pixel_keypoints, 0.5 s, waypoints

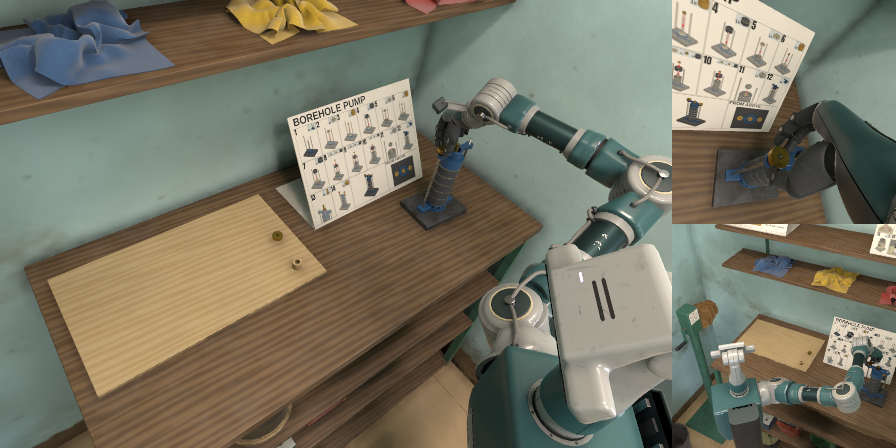R 269 -191 1116, -12 68 72, -11 -73 68, 25, tips 16 27 124, 24 67 126, 6 66 125, -10 43 56, -22 42 51. Base. Camera 886, 12 -68 -72

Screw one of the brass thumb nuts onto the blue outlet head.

R621322500609389507604379495t501523493i497488497m501490497r500498505l501498504 B500500500
